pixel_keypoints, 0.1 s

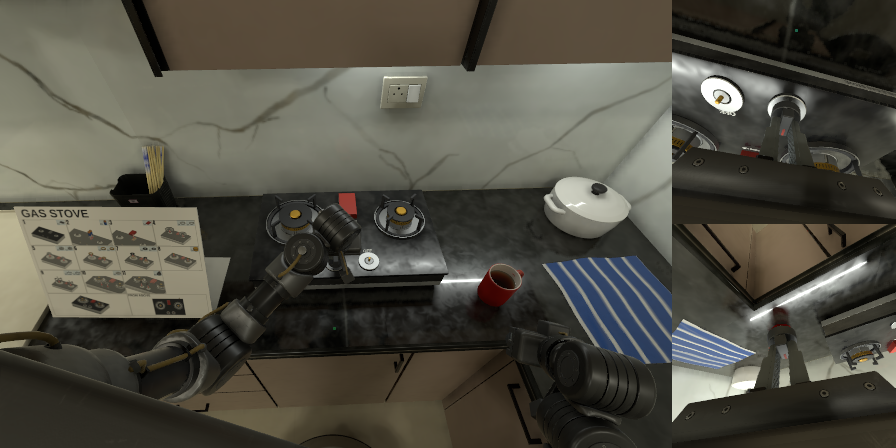R 354 215 581, 14 12 98, -97 -18 16, 13. L -2 78 794, -1 34 94, -100 4 -3, 13. Base. Camera 772, 0 -65 -76

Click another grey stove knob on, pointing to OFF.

R720695503692669503676664501 L499529515494549513503548513 B500500500
